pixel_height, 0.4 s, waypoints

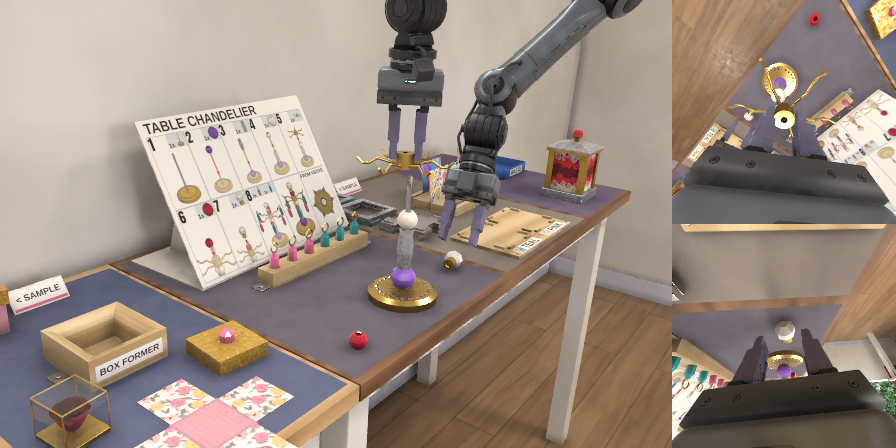R 241 427 1124, -25 86 -44, 87 0 -49, 48. L 114 230 969, 0 100 0, -99 0 11, 27. Base. Camera 483, 1 34 94, 100 -3 0

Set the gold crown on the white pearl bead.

R458235056500500500500 L411148254500500499490 B500500500
